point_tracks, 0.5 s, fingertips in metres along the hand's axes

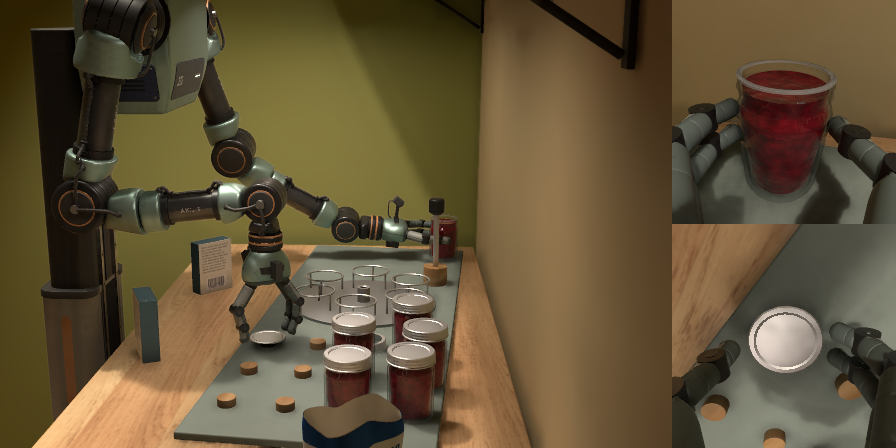R -122 186 1581, 0 97 23, 82 -13 55, 73, tips 0 -45 145, 12 45 147, -12 44 146. L 256 28 2145, 99 11 4, 1 23 -97, 71, tips 0 44 145, 12 -44 147, -12 -43 147. Base. Camera 587, -1 -97 -23
0: (265.0, 262.9, 1.554)
1: (243.1, 333.1, 1.556)
2: (288.3, 323.1, 1.607)
3 thumb: (0.000, -0.045, 0.145)
4 index: (0.012, 0.045, 0.147)
5 middle: (-0.012, 0.044, 0.146)
10: (391.8, 229.0, 2.141)
11: (443.6, 239.3, 2.101)
12: (438.9, 230.2, 2.189)
13 thumb: (0.000, 0.044, 0.145)
14 index: (0.012, -0.044, 0.147)
15 middle: (-0.012, -0.043, 0.147)
base: (0.000, 0.000, 0.000)

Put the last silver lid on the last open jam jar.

0: (265.3, 268.0, 1.556)
1: (243.6, 338.2, 1.558)
2: (288.7, 327.9, 1.609)
4 index: (0.012, 0.044, 0.147)
10: (391.8, 229.0, 2.141)
11: (443.0, 238.2, 2.111)
12: (439.3, 231.2, 2.179)
13 thumb: (0.000, 0.029, 0.144)
14 index: (0.012, -0.031, 0.146)
15 middle: (-0.012, -0.031, 0.146)
